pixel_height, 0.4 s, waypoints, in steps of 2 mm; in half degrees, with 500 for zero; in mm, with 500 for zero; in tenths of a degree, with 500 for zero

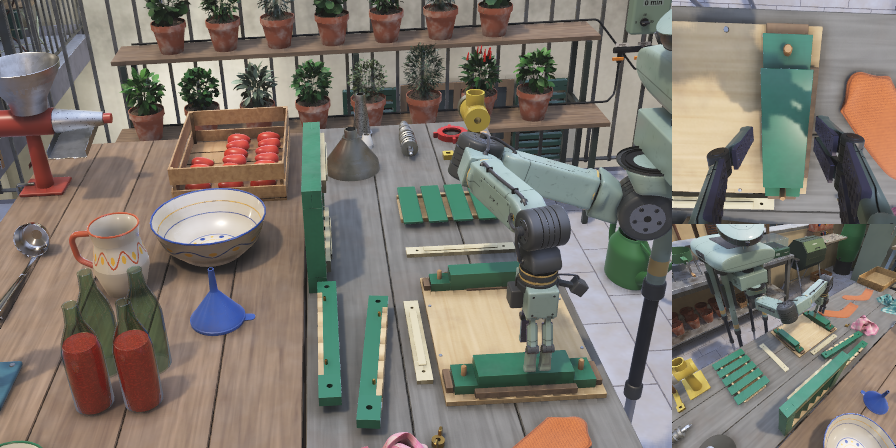R 302 905 1109, 0 100 0, 5 0 -100, 70. Base. Camera 1848, -2 50 87, 100 5 0

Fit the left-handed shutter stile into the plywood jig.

R498329486500467500484 B500500500
